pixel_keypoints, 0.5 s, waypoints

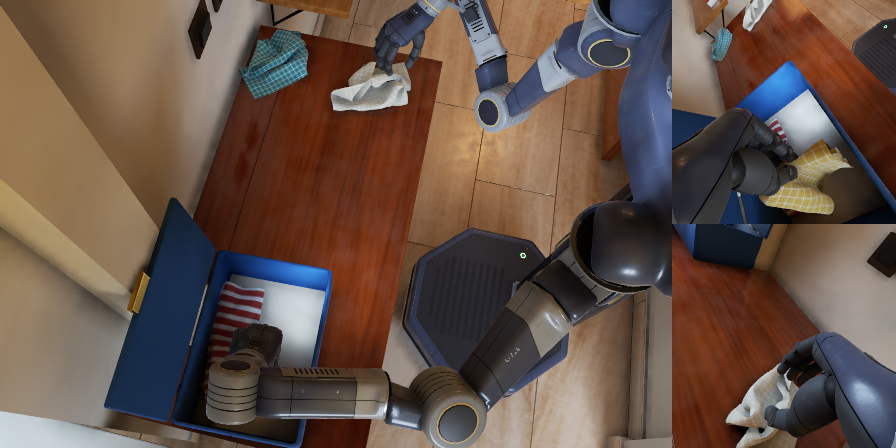R 144 -360 1351, -9 58 81, -87 34 -34, 40, tips 15 19 125, 21 74 125, 4 74 125, -12 75 121, -27 77 109. L -116 241 1005, -8 55 83, -16 82 -55, 0, tips 15 -39 125, 23 -51 126, 4 -49 126, -13 -47 122, -27 -49 109. Base. Camera 1233, 2 -37 -93

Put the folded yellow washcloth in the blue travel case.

R571196500571260499552267501t500500500m500500500r500500500l500500500 L429703549431747544433732544t504467483i495518492m501509494r500500500 B500500500
